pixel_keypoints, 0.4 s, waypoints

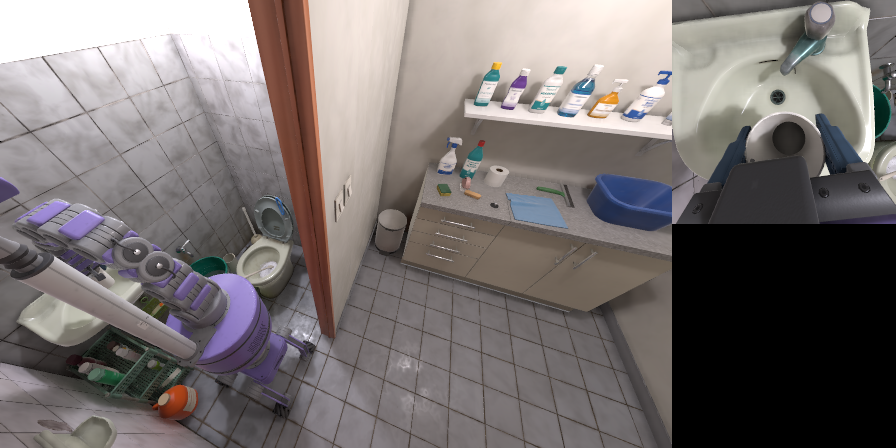R -1063 225 979, -45 51 73, 26 -71 66, 74. Base. Camera 1785, -3 -69 -73

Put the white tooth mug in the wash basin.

R253576560253600560270578549 B500500500
